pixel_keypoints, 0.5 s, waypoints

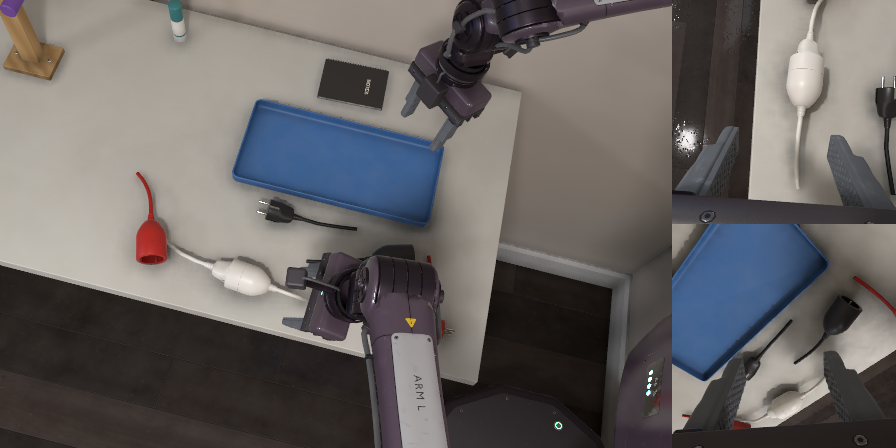R 131 -147 1078, -27 50 82, 58 76 -27, 58. L -53 107 1057, -52 10 85, 28 -92 28, 66. Camera 1964, 8 -40 -91

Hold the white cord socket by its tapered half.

R610292505555348496594398506 L515600566473552550456632554
